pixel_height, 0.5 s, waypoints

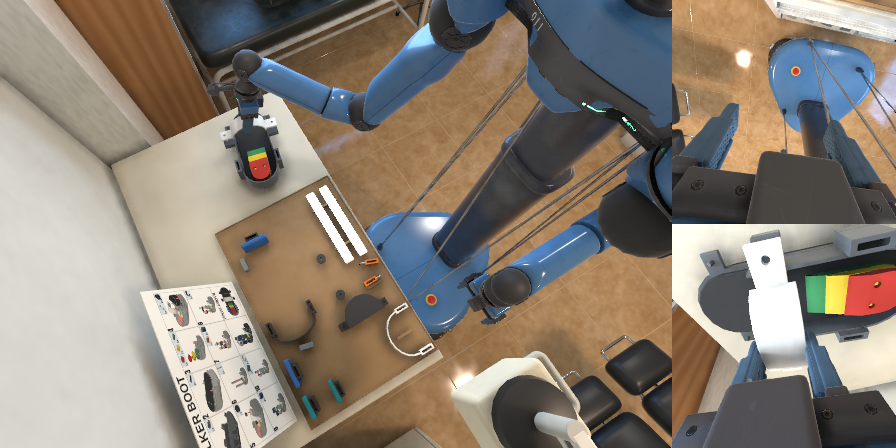R -285 985 685, -25 97 -8, 31 0 -95, 43. L 353 1017 148, 0 100 0, -50 0 87, 94. Base. Camera 1121, -1 94 34, 100 1 0

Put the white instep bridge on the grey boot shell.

R244122132500500500490 B500500500
